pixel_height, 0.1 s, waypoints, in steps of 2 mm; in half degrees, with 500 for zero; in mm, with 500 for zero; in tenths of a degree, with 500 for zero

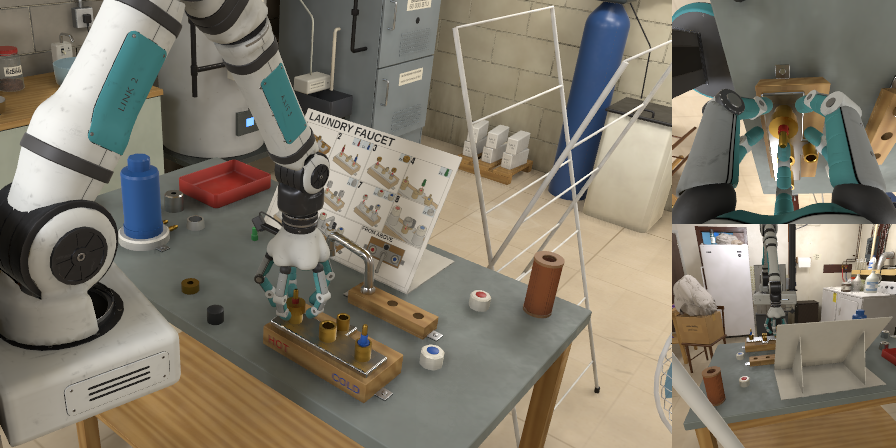R -27 670 1011, 0 100 0, 99 0 -10, 55, tips 0 -35 146, 34 -11 147, 21 29 146, -21 29 146, -34 -11 147. Base. Camera 1609, 3 45 89, 100 -6 0

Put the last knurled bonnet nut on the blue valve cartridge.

R295289482500500500501t500500500i501500499m500500500r500500500l500500499
